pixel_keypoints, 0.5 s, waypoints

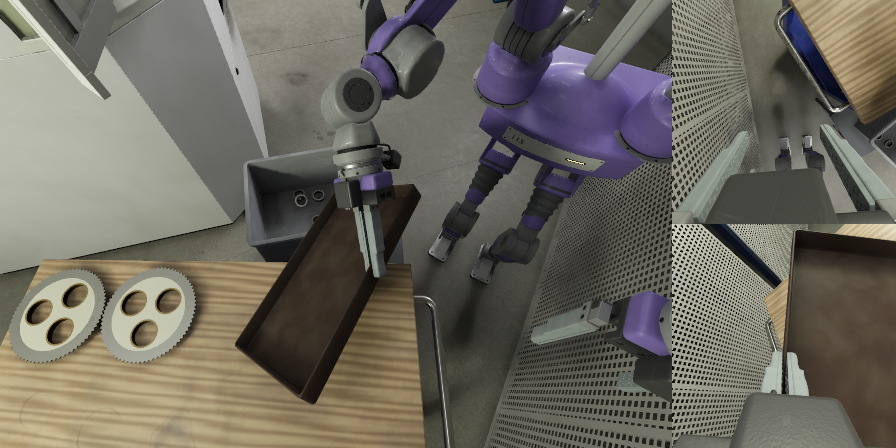R 58 65 473, 17 97 18, -65 -3 76, 4. L 273 147 349, 5 46 89, -85 -45 28, 80. Camera 1402, -5 -46 -89

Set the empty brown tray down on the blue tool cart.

R591607496582703567569698540 L845676500
